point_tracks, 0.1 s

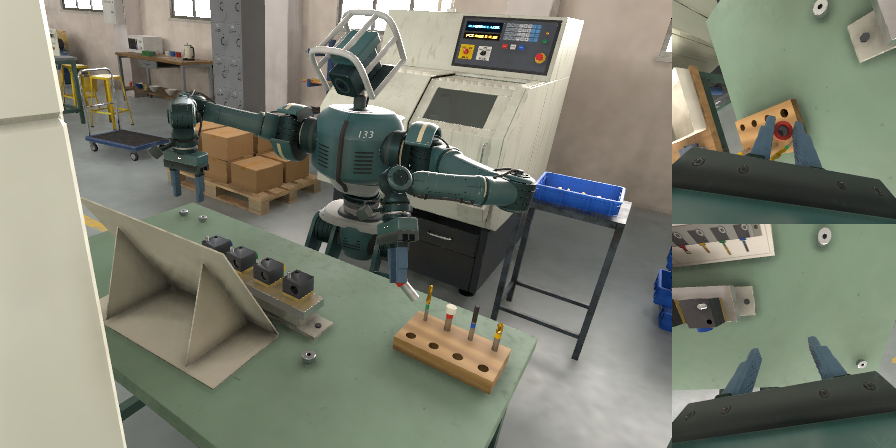R -396 -79 1218, -6 91 41, -91 -23 35, 66. L 131 113 959, 1 99 -13, -30 13 94, 25. Base. Camera 631, 6 -91 -41
0: (184.4, 149.9, 1.168)
1: (200.4, 196.7, 1.203)
2: (175.1, 190.3, 1.233)
10: (395.5, 220.1, 0.975)
11: (392.6, 276.5, 0.980)
12: (401.8, 276.1, 0.938)
base: (0.000, 0.000, 0.000)

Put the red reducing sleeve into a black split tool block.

0: (184.3, 149.5, 1.168)
1: (200.3, 196.3, 1.202)
2: (175.0, 189.9, 1.232)
10: (387.0, 217.7, 1.001)
11: (383.4, 272.6, 0.999)
12: (383.0, 271.5, 0.965)
